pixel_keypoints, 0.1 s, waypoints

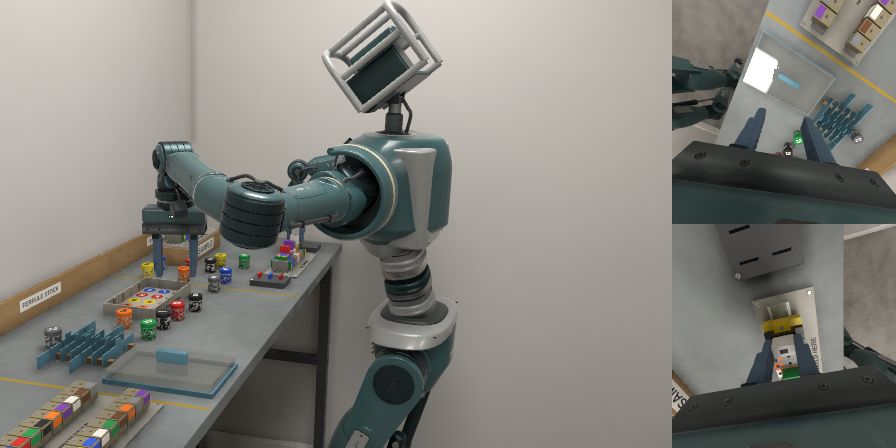R -125 42 2048, -6 97 22, 98 10 -18, 28. L -298 86 1242, -3 97 22, -100 -2 -9, 50. Base. Camera 1457, 4 -97 -23

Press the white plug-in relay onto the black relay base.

R460461500449516500468519499 L340473500323566500360567500 B500500500
